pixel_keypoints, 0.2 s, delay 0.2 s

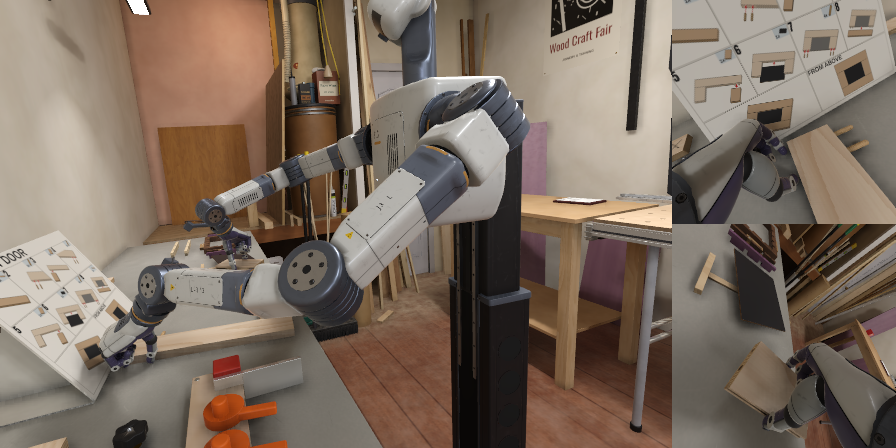R -328 134 1167, 25 96 14, 19 -19 96, 51, tips 15 1 126, 15 88 126, 6 45 63, -10 42 56, -22 42 51. L -412 281 705, 0 87 49, 97 -11 19, 19, tips 15 -23 124, 15 -71 125, 7 -43 74, -10 -40 66, -22 -39 60. Base. Camera 386, -8 -98 -18

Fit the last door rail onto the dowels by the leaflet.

R383508455392562467396555457t501530499i502469497m500499501r500499501l501499500 L284637501314698501291704500t500501500i500501500m500500500r500500500l501500500 B500500500
